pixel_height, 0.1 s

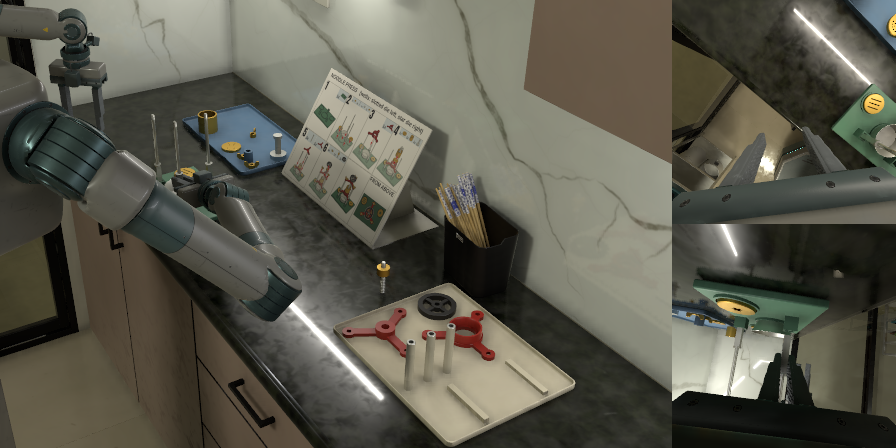R -353 1047 1901, -54 26 80, -83 0 -56, 11. L -617 1001 2103, 0 100 0, 99 0 -16, 67. Base. Camera 1140, 1 52 85, 100 -1 0

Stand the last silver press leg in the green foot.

R179184086500500500489 L085125139 B500500500
